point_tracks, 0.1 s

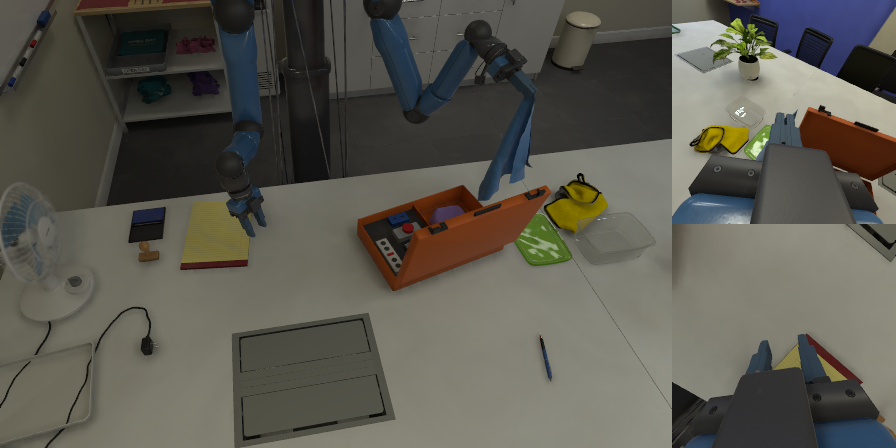R -238 11 1390, 22 76 61, -58 61 -55, 39. L 529 -362 1273, 57 79 -22, -79 45 -41, 2. Base. Camera 1182, 0 -67 -74
0: (241.4, 194.6, 1.317)
1: (261.7, 220.7, 1.406)
2: (248.3, 232.8, 1.374)
10: (500.4, 59.1, 1.300)
11: (526.4, 91.8, 1.269)
12: (531.3, 89.2, 1.278)
base: (0.000, 0.000, 0.000)

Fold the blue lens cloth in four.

0: (241.3, 194.6, 1.317)
1: (261.7, 220.7, 1.406)
2: (248.3, 232.9, 1.374)
10: (500.4, 59.3, 1.300)
11: (526.7, 91.9, 1.269)
12: (531.2, 89.4, 1.277)
